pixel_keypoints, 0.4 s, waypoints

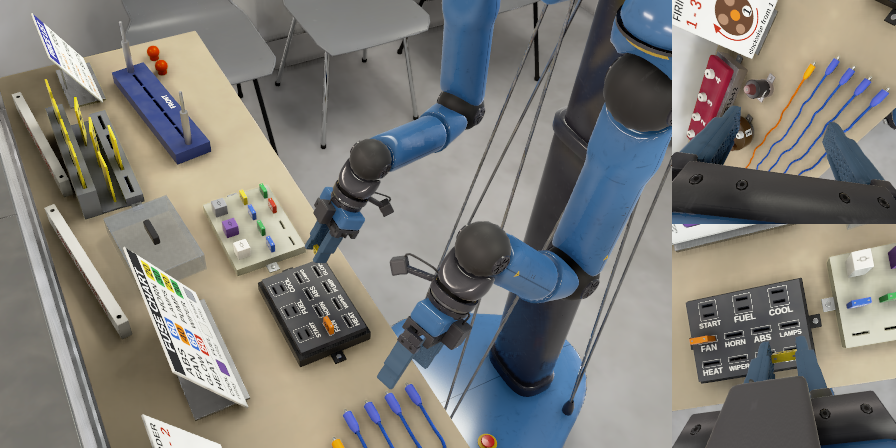R -36 51 1481, -44 75 49, -43 -66 62, 28. L 105 212 1129, -43 80 43, 57 -13 81, 94. Base. Camera 1216, 1 -69 -72

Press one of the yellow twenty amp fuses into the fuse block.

R516504500494583502485561498 L608620500 B500500500
